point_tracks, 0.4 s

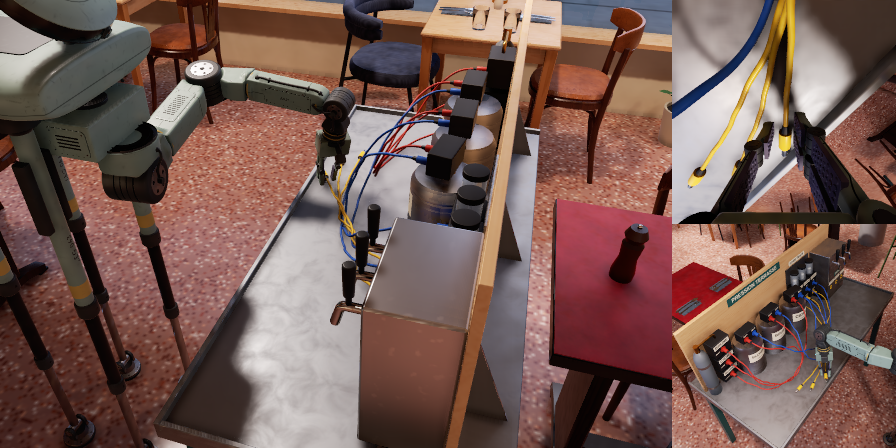R -24 -139 1641, -13 65 75, -95 12 -28, 25. Base. Camera 922, 0 -79 -62
0: (331.8, 141.8, 1.551)
1: (333.9, 173.1, 1.647)
2: (318.7, 174.7, 1.635)
base: (0.000, 0.000, 0.000)

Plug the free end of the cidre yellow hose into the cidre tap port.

0: (331.9, 142.0, 1.553)
1: (329.9, 173.7, 1.645)
2: (323.1, 174.4, 1.640)
